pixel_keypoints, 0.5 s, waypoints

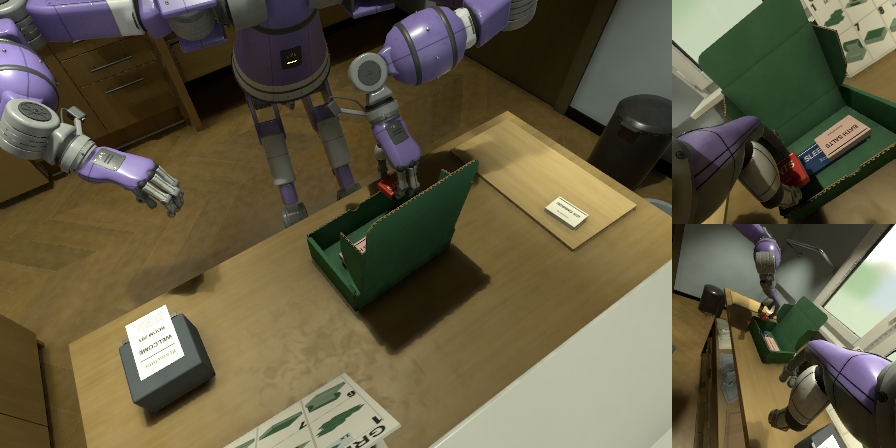R -317 -41 726, 26 61 75, 95 -3 -31, 42, tips 15 18 124, 21 75 125, 4 75 125, -12 76 121. L 119 -81 808, 9 60 79, -55 -63 54, 40, tips 16 -16 124, 23 -71 125, 6 -71 125, -10 -43 55. Base. Camera 722, -9 -60 -79

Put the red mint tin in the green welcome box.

R285393500313466501343464499t500500500i500500500m500500500r500500500 L565439526556488518570508529t500478496i500511498m500509497r500500500 B500500500
